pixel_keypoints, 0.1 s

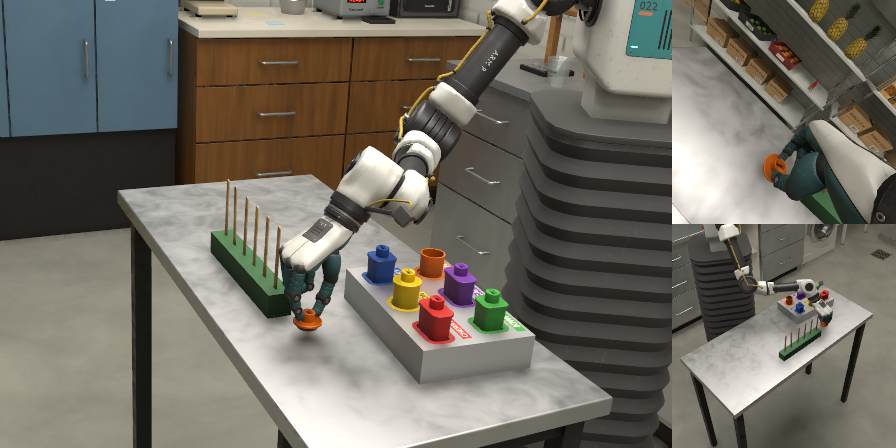R -43 128 1322, -11 93 34, -80 12 -59, 7, tips 15 30 124, 16 60 125, 7 44 64, -9 41 57, -21 41 52. Base. Camera 641, 7 -93 -36

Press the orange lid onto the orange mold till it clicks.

R481474488478587486467590490t501511497i501490497m500500499r499501499l500500500 B500500500
